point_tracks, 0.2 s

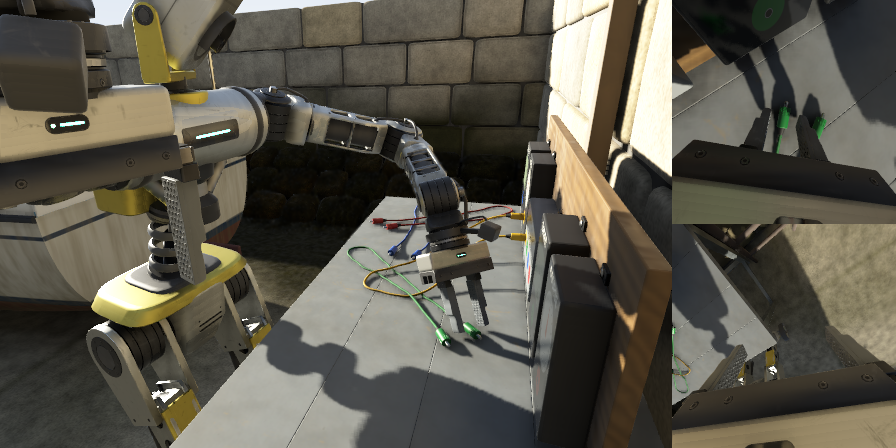R -142 46 257, 4 93 36, -66 30 -69, 110. L 215 157 680, 22 97 -13, -93 17 -33, 36. Base. Camera 422, -4 -93 -36
0: (43.1, 93.0, 0.213)
1: (195.7, 260.8, 0.301)
2: (-34.9, 353.3, 0.212)
10: (449.9, 247.9, 0.695)
11: (453.9, 324.8, 0.671)
12: (482.8, 316.3, 0.690)
base: (0.000, 0.000, 0.000)

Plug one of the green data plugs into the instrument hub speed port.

0: (43.0, 92.5, 0.213)
1: (195.6, 260.4, 0.301)
2: (-35.0, 352.8, 0.212)
10: (449.1, 250.6, 0.697)
11: (453.1, 327.4, 0.673)
12: (482.0, 318.9, 0.692)
